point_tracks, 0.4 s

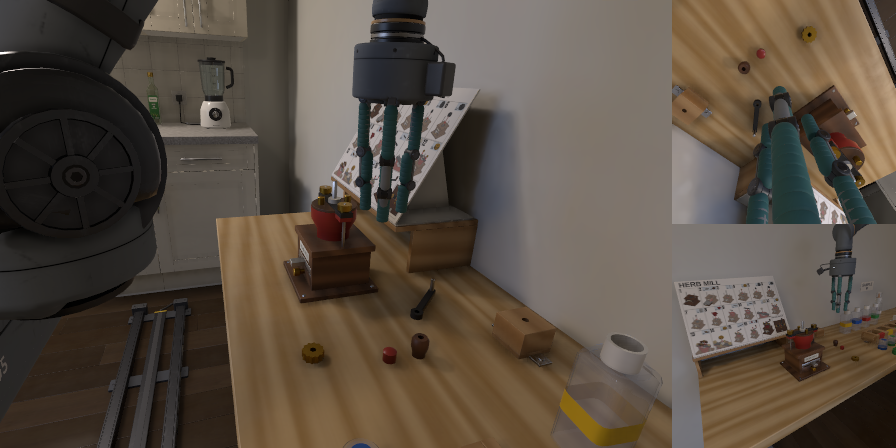R 65 -27 520, -3 93 36, -93 11 -36, 43. Base. Camera 381, 4 -93 -36
0: (389.9, 112.8, 0.477)
1: (402.1, 201.4, 0.531)
2: (362.0, 205.3, 0.508)
base: (0.000, 0.000, 0.000)

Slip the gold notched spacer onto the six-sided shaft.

0: (351.4, 185.4, 0.485)
1: (363.2, 262.4, 0.547)
2: (329.8, 275.0, 0.509)
